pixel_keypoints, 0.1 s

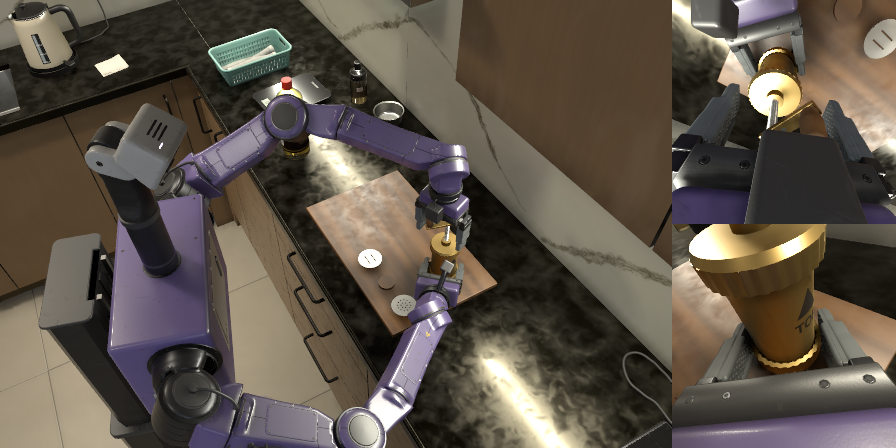R 258 104 1445, 29 -46 84, 96 17 -24, 71. L 235 20 1349, 7 66 74, -76 -45 47, 94. Base. Camera 1193, -7 -67 -74

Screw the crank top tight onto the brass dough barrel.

R598604500589559499622568501 L607456500578515481629508520 B500500500
